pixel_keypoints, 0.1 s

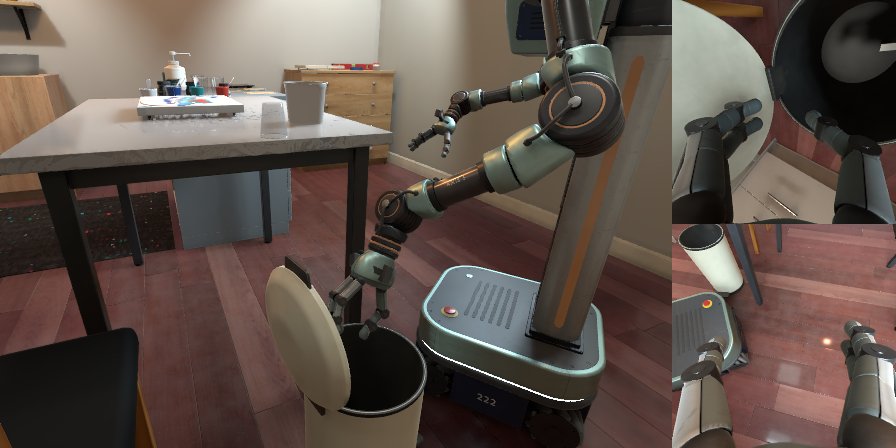R 343 -277 1398, -59 79 -16, -64 -33 69, 126, tips 0 -75 146, 12 74 147, -12 74 147. L 29 193 699, -39 92 -4, 80 36 48, 48, tips 0 33 145, 12 -32 147, -12 -32 146. Camera 896, 2 -92 -39

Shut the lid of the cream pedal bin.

R607352500 L533527476524627470492612464t500500500i500500500m500500501
